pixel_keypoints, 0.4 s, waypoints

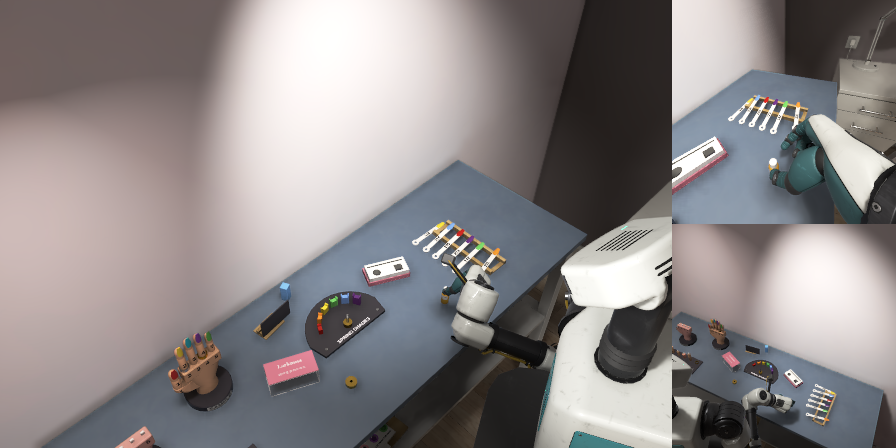R 287 150 1505, -38 29 88, 71 -52 48, 20, tips 15 22 125, 15 71 125, 6 43 75, -10 40 66, -21 39 60. Base. Camera 1262, -4 -71 -71

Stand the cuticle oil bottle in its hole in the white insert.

R637577516605598517613587514t500501500i500500500m500500499r500500500l500500499 B500500500
